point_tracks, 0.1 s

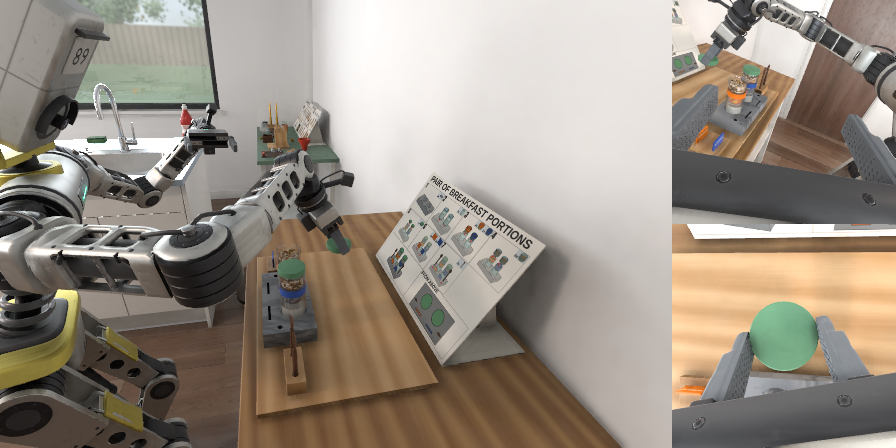R 3 41 755, 40 71 58, 44 41 -80, 55. L -350 -217 943, 44 47 -77, -89 11 -44, 110. Base. Camera 544, 2 -90 -44
0: (313.2, 201.7, 0.685)
1: (329.4, 233.7, 0.785)
2: (344.0, 248.8, 0.725)
10: (206.2, 135.6, 1.035)
11: (187.1, 147.0, 0.914)
12: (235.4, 146.7, 0.972)
base: (0.000, 0.000, 0.000)

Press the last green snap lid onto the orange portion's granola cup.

0: (289.4, 196.9, 0.679)
1: (309.3, 231.0, 0.775)
2: (320.7, 243.2, 0.724)
10: (206.2, 135.6, 1.035)
11: (187.2, 147.0, 0.914)
12: (235.4, 146.7, 0.972)
